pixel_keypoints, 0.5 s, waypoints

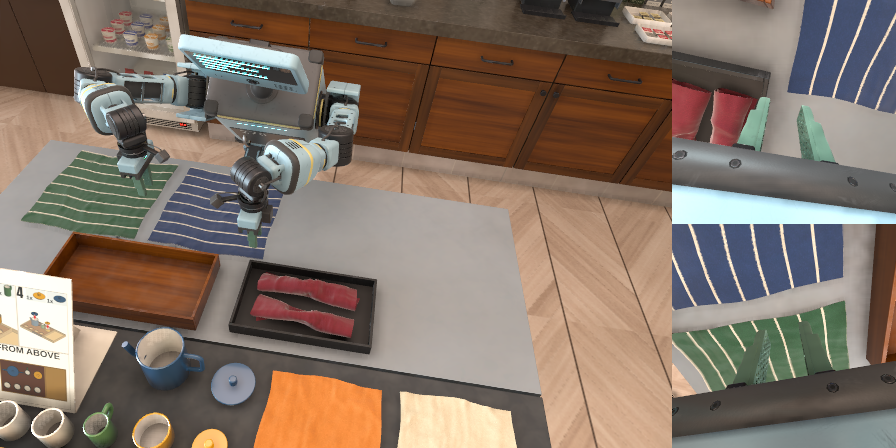R -520 -103 1265, -8 68 73, -12 72 -69, 33. L -207 34 1191, -8 67 74, 14 -72 68, 32. Base. Camera 1010, 9 -68 -73

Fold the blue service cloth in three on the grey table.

R300390500 L417469500 B484453499
